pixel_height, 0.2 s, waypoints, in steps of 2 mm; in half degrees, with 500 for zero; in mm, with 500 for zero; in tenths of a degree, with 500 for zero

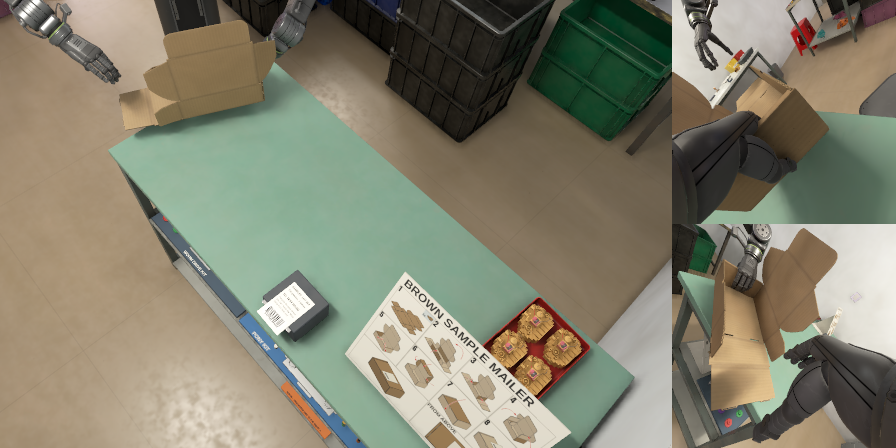R -583 1096 1053, 14 99 -5, 91 -15 -38, 81, tips 12 -11 103, 18 88 105, 3 90 105, -11 90 102, -24 88 86. L -190 1208 1160, -3 100 0, 98 3 18, 3, tips 13 -32 104, 18 -48 105, 3 -47 105, -11 -46 102, -24 -44 92. Base. Camera 2084, 4 88 48, 100 -4 0

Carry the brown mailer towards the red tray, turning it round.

R101071494500500500500t500500500i500502500m500500500r500500500l500501499 L255075438500500500497t502462475i498526484m501512494r500503499l501502499 B502562444
